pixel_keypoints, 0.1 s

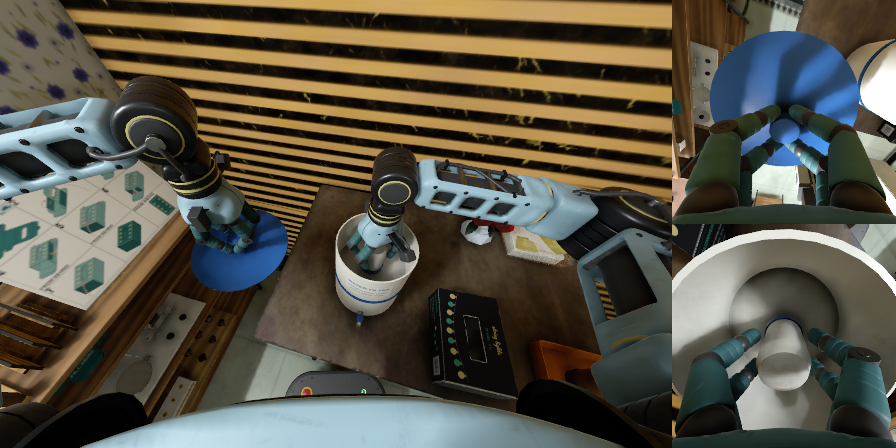R 87 65 508, 0 61 79, -90 34 -26, 47, tips 19 -32 131, 19 32 131, -19 32 131, -19 -32 131. L -182 28 408, 0 61 79, 100 -2 1, 7, tips 19 13 130, 19 -11 130, -19 -7 130, -19 7 130. Base. Camera 641, 0 -61 -79

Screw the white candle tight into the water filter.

R546492498541523521532561474t499500500i500500500m500500500r500500500 L369451499405521499394522499t499488495i502522488m504510495r504488494 B500500500
